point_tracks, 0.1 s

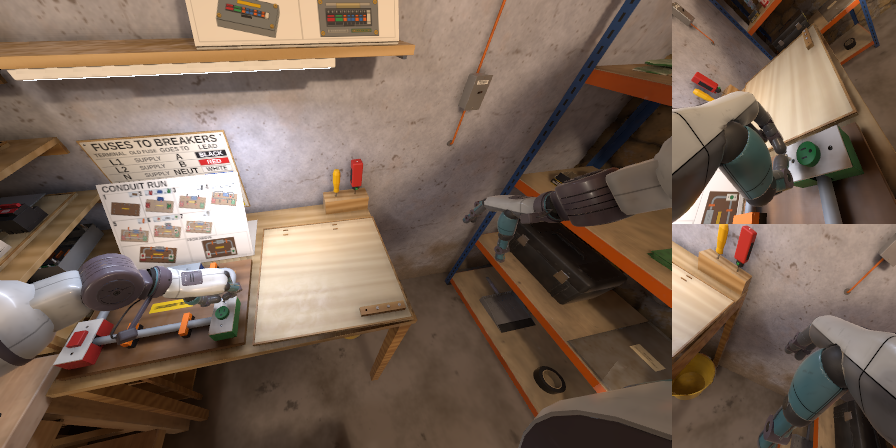R 416 33 629, 0 71 71, -14 -70 70, 119, tips 21 -14 152, 30 130 154, 6 130 155. L -314 205 622, -5 55 83, -90 34 -28, 0, tips 24 -47 133, 28 -69 135, 9 -56 78. Base. Head -8 45. Camera 1529, 0 -71 -71
0: (506.2, 201.4, 0.544)
1: (499.2, 254.3, 0.580)
2: (469.3, 217.7, 0.678)
3: (0.021, -0.014, 0.152)
4: (0.030, 0.130, 0.154)
5: (0.006, 0.130, 0.155)
10: (202.8, 282.6, 0.522)
11: (218.2, 298.3, 0.620)
12: (225.6, 295.2, 0.625)
13: (0.024, -0.047, 0.133)
14: (0.028, -0.069, 0.135)
15: (0.009, -0.056, 0.078)
base: (0.000, 0.000, 0.000)
head: (-0.136, 0.784)

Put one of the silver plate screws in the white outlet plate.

0: (506.2, 201.4, 0.544)
1: (499.2, 254.3, 0.580)
2: (469.3, 217.6, 0.678)
10: (203.4, 281.2, 0.526)
11: (218.2, 298.3, 0.621)
12: (225.7, 295.3, 0.626)
13: (0.025, -0.051, 0.131)
14: (0.028, -0.066, 0.133)
